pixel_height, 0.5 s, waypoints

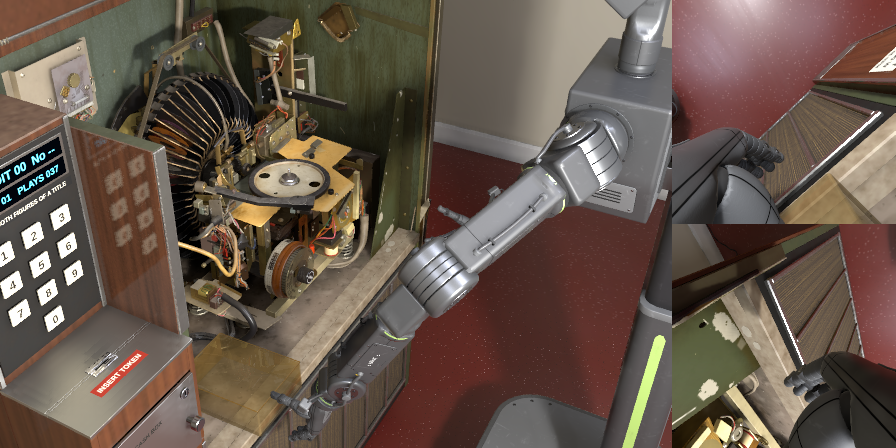R 237 1106 1596, -97 -24 -2, -24 97 0, 81, tips 13 -10 103, 18 89 104, 3 90 105, -11 90 102, -24 88 86. L -97 1167 1054, -80 39 45, -34 -92 19, 81, tips 13 10 103, 18 -89 104, 3 -90 105, -11 -90 102, -24 -88 86. Camera 1221, 0 57 82, 100 0 0

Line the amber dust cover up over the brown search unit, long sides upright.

R434225116t500500500r500500500 L261409043500500500500
